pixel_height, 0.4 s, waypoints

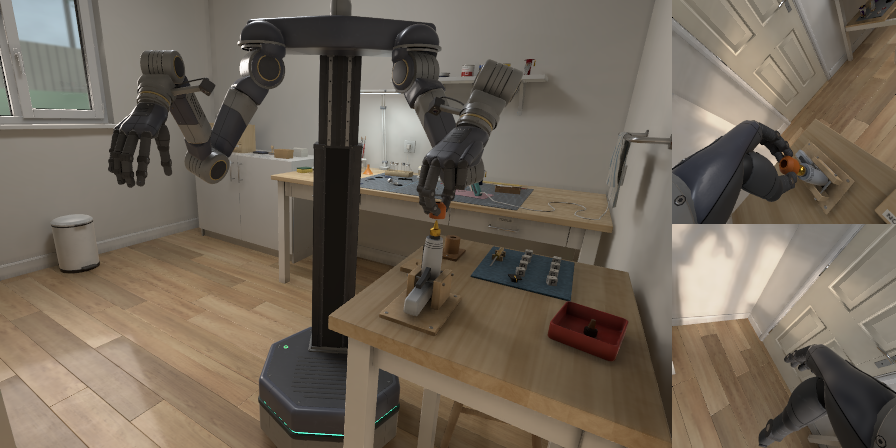R -352 123 721, 0 100 0, -4 0 -100, 96, tips 15 -12 123, 21 106 124, 4 106 125, -13 107 122, -28 104 102. L 183 148 630, 0 100 0, 76 0 65, 19, tips 16 -29 124, 24 -63 125, 6 -64 125, -10 -43 56, -22 -42 51. Base. Camera 335, 1 28 96, 100 -3 0

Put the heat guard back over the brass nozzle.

R153174212500500500500 L436218164500500500485t501484495i498510497m500508497r500500500l500500500 B500500500
